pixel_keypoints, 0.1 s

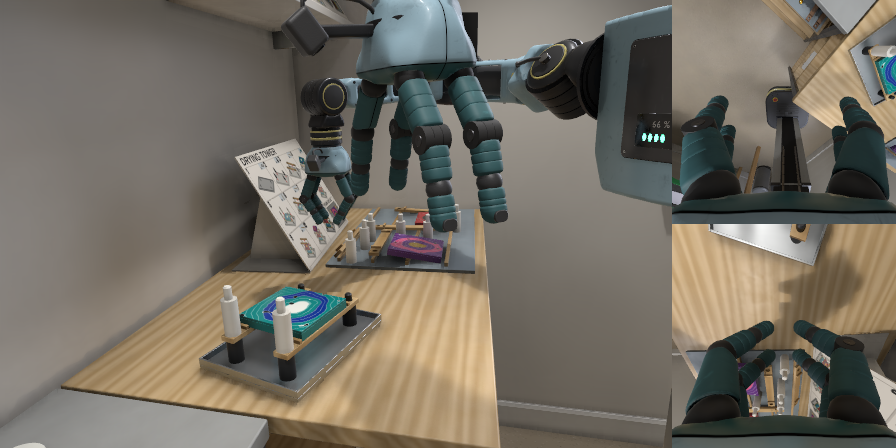R -10 -17 890, 5 96 26, -96 -2 28, 19, tips 18 -18 131, 19 18 131, -19 18 131, -19 -18 131. L 60 -26 346, 6 96 26, -34 -22 91, 112, tips 19 66 131, 19 -66 131, -19 -66 131, -19 66 131. Base. Camera 372, -6 -96 -26

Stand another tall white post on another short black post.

R514386583527472579506471580t500500500i500501500m500501500r500499500 L575192499542430499631473498 B500500500
